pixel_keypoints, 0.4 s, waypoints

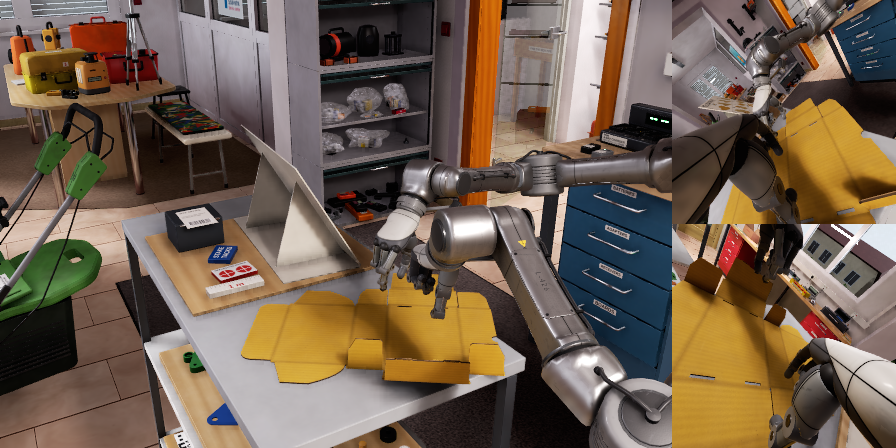R 121 120 1360, -10 94 33, -58 22 -79, 38, tips 13 14 127, 16 90 131, 7 47 80, -11 43 71. L 167 138 1124, -8 87 48, 13 49 -86, 33, tips 14 -16 125, 16 -84 126, 7 -47 80, -11 -43 71. Base. Camera 692, -2 -92 -39

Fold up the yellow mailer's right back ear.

R551506518552580513539588518t501505495i500492492m500500499r500500500 L605541525597643518588615522t499505504i500495504m500500499r500500500 B500500500
